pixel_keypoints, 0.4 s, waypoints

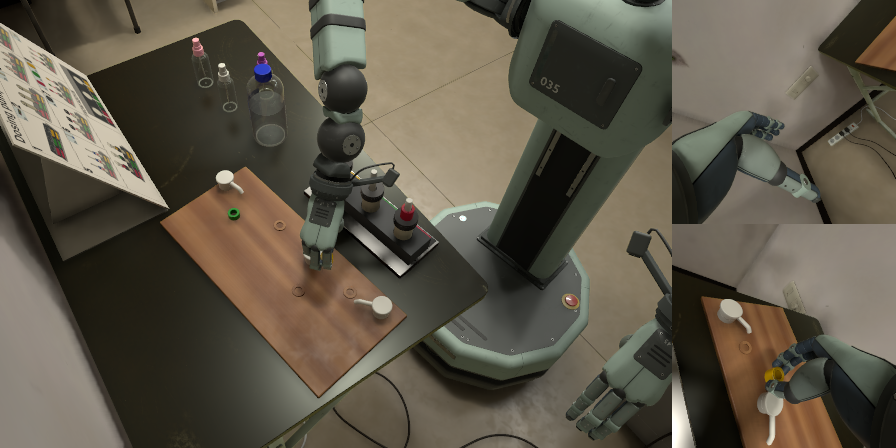R -15 52 890, -1 56 83, -33 78 -53, 15, tips 12 25 105, 20 53 105, 5 53 106, -9 34 53. L 302 185 619, -1 56 83, 73 -57 39, 81, tips 13 10 103, 18 -89 104, 3 -89 105, -11 -90 102. Base. Camera 827, 1 -56 -83

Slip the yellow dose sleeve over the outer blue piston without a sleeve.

R495384491495451488492467496t500506498i499497499m500497499r500501498 L814679501785695500738785500 B500500500
